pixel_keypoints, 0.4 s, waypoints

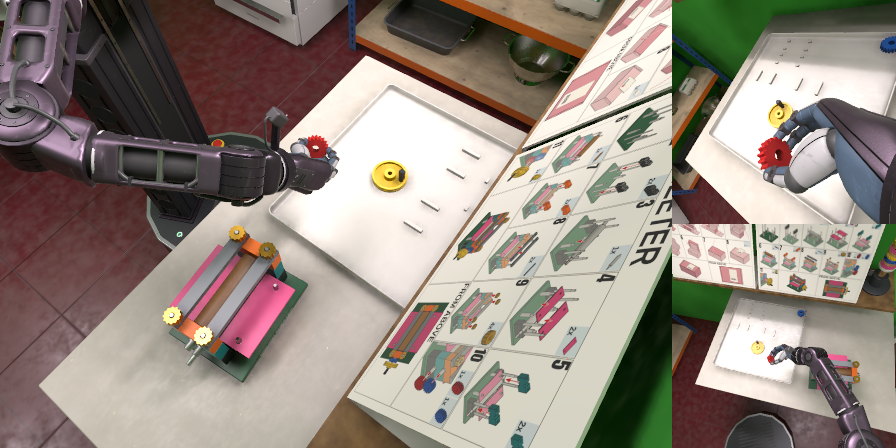R -34 -126 785, 3 -54 84, 84 47 27, 29, tips 12 18 104, 21 59 105, 3 59 105, -8 36 47, -18 35 43. Base. Camera 802, -4 -48 -88

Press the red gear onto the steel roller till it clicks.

R444465483453387468469405466t504539483i497480493m501481491r500499500l500500500 B500500500
